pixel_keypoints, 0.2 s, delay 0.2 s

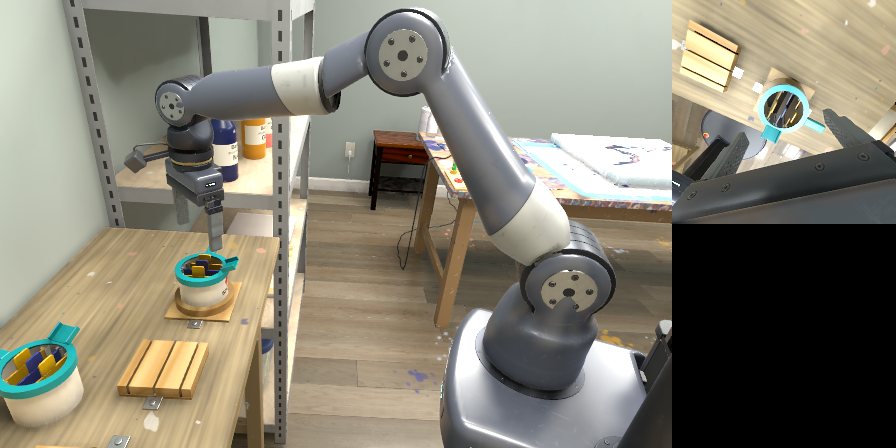R -242 10 753, -7 88 47, -69 -39 61, 106. Camera 536, 6 -88 -47

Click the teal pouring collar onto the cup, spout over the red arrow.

R356394486380513486345472487
